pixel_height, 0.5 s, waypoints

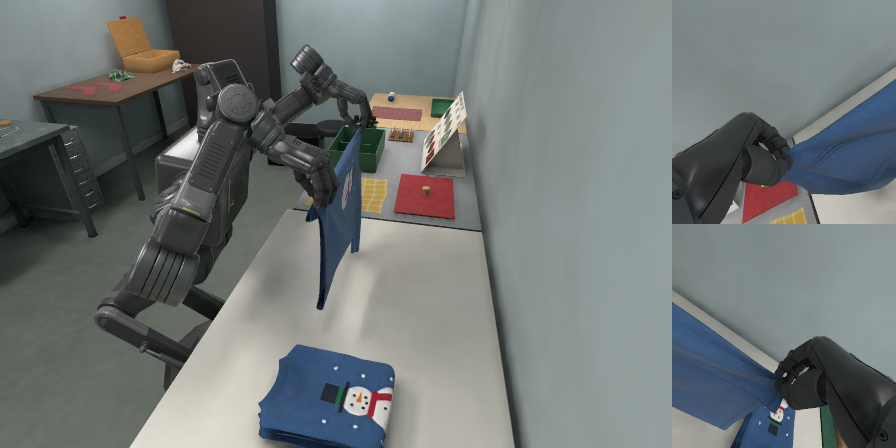R -29 371 686, 21 98 -5, 95 -22 -21, 0, tips 17 44 122, 23 59 125, 4 57 125, -12 52 122, -27 53 109. L 62 371 1102, 22 97 -5, -95 22 21, 0, tips 16 -44 122, 19 -59 125, 4 -57 125, -12 -53 122, -28 -54 109. Base. Camera 747, 0 53 85, 100 -1 0

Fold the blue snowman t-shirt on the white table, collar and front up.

R320182411499501495500t502525487i497481492m500492495r500501500l500501500 L358115411500499496500t503476487i501519492m501508497r500499500l500499500
